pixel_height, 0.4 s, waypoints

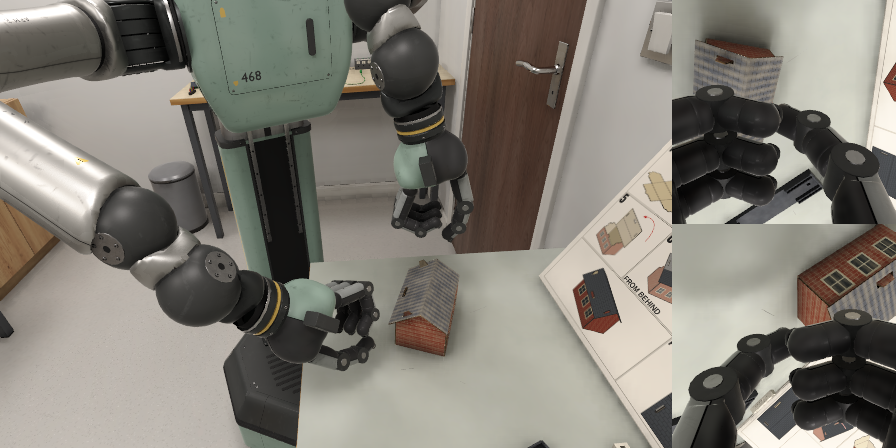R 7 410 359, 66 70 28, 29 -58 76, 0, tips 0 0 145, 23 11 108, 0 11 108, -23 11 108. L 135 326 480, 27 96 -5, 94 -28 -19, 0, tips 0 0 145, 23 -11 109, 0 -11 109, -23 -11 108. Base. Camera 470, -4 54 84, 100 7 0

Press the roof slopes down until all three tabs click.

R365346071492486512501t500500501i500500500m500500500r500500500 L444214153503478527500t500500500i500500500m500500500r500500500 B500500500
